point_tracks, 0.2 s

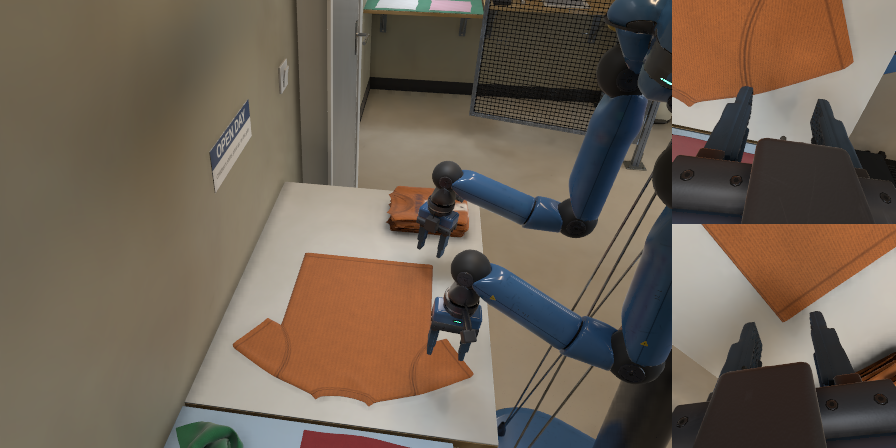R 256 64 1558, -9 82 57, -83 -38 42, 47. L 234 267 1232, -10 81 58, 98 18 -8, 56. Base. Camera 1023, 0 -82 -57
0: (438.5, 209.7, 1.490)
1: (441.2, 251.7, 1.544)
2: (418.9, 241.9, 1.572)
10: (457.6, 307.6, 1.163)
11: (462.7, 352.0, 1.229)
12: (427.2, 344.9, 1.235)
base: (0.000, 0.000, 0.000)

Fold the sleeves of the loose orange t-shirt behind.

0: (436.1, 212.1, 1.493)
1: (440.5, 253.0, 1.550)
2: (417.2, 244.9, 1.573)
10: (459.0, 309.7, 1.173)
11: (465.5, 353.4, 1.239)
12: (430.1, 347.0, 1.246)
